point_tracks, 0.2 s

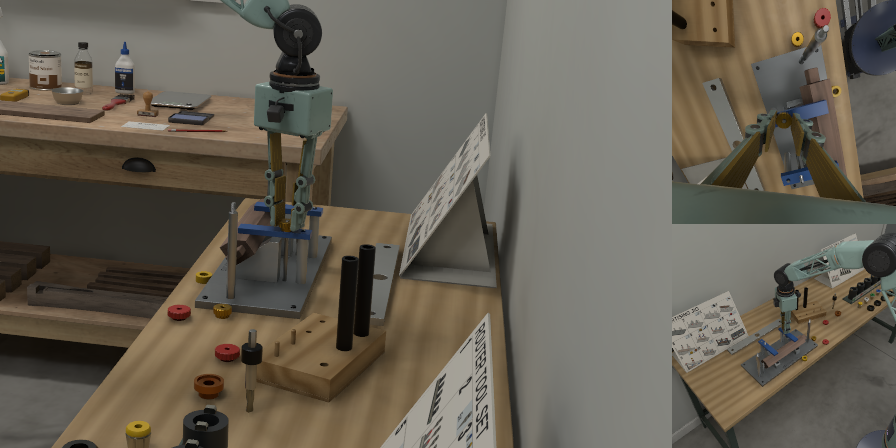R -89 -18 1881, -6 95 30, -86 -21 47, 30. Camera 1558, 6 -95 -30
0: (290.1, 150.4, 1.845)
1: (298.3, 216.2, 1.869)
2: (275.6, 210.7, 1.893)

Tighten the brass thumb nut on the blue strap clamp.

0: (290.0, 150.5, 1.844)
1: (291.7, 214.6, 1.876)
2: (282.1, 212.2, 1.886)
